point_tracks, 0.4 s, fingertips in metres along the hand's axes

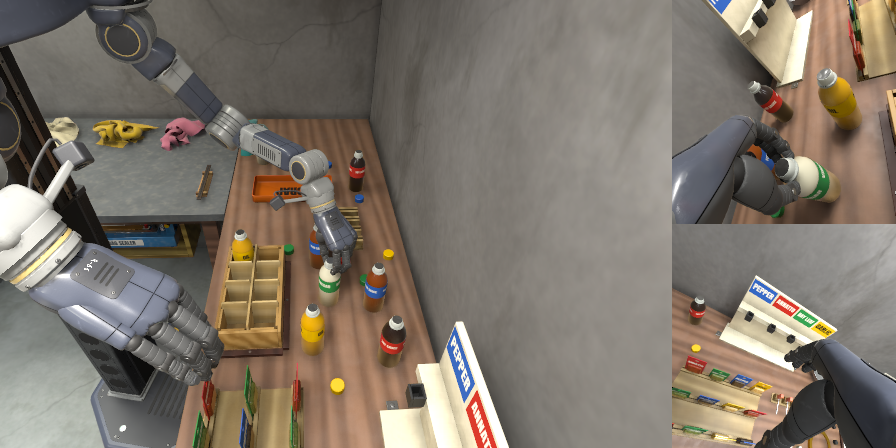R -188 126 429, -4 75 66, 99 12 -8, 96, tips 15 -12 123, 21 106 124, 4 106 125, -13 107 122, -28 104 102. L -11 96 948, -3 75 66, -60 -54 59, 23, tips 15 -26 124, 23 -64 125, 6 -64 125, -10 -40 64, -21 -40 58. Base. Camera 834, 4 -75 -66
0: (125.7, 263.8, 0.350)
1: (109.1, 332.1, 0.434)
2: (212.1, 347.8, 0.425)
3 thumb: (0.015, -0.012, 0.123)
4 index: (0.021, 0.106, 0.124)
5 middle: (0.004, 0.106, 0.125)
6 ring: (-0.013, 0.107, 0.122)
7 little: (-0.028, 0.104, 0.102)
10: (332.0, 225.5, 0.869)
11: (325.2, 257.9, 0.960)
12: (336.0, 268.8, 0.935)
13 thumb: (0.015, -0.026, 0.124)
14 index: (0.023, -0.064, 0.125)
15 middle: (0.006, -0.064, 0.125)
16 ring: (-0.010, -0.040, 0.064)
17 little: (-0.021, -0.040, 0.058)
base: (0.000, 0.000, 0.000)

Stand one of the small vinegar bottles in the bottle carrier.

0: (126.1, 264.2, 0.350)
1: (109.4, 332.5, 0.434)
2: (212.4, 348.2, 0.425)
10: (332.3, 221.3, 0.861)
11: (327.4, 256.4, 0.947)
12: (334.2, 263.3, 0.932)
13 thumb: (0.016, -0.036, 0.122)
14 index: (0.023, -0.059, 0.124)
15 middle: (0.006, -0.059, 0.123)
16 ring: (-0.010, -0.040, 0.059)
17 little: (-0.021, -0.039, 0.054)
